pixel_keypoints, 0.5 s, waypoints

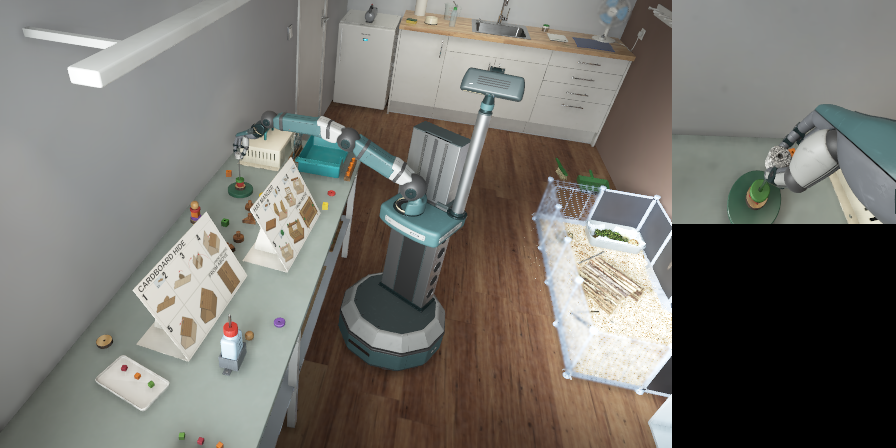R -443 -317 2179, -32 89 34, -73 -45 51, 15, tips 15 25 124, 16 66 125, 7 45 63. Base. Camera 2074, 8 -80 -60

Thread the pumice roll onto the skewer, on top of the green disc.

R409377519405415520402413517t500512497i502488497m500500500 B500500500
